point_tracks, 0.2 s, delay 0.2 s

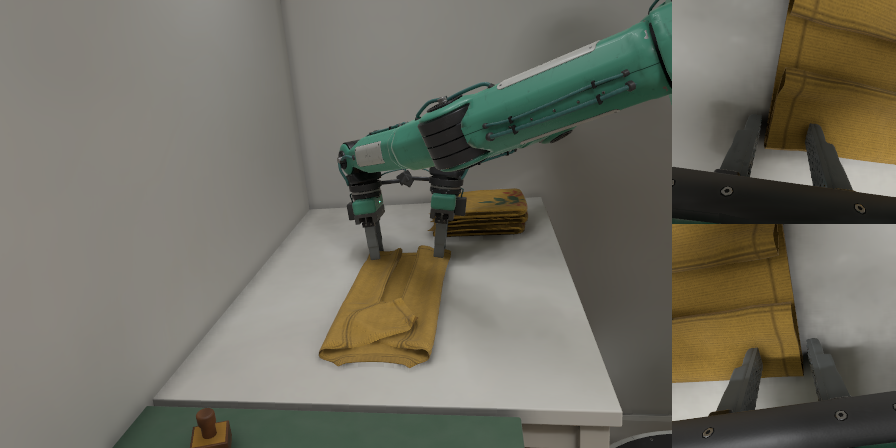R 219 53 1254, -6 98 20, 23 -18 96, 41. L 88 59 1289, 18 97 16, -22 20 -95, 41. Base. Camera 1259, -12 -94 -31
0: (444.1, 191.8, 1.230)
1: (437.8, 251.2, 1.225)
2: (439.7, 244.7, 1.284)
10: (366.2, 196.2, 1.269)
11: (373.4, 253.7, 1.260)
12: (377.9, 246.8, 1.318)
base: (0.000, 0.000, 0.000)

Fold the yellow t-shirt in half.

0: (444.0, 192.9, 1.229)
1: (437.9, 252.1, 1.227)
2: (439.6, 246.1, 1.281)
10: (366.8, 197.4, 1.269)
11: (373.8, 254.6, 1.262)
12: (377.8, 248.4, 1.315)
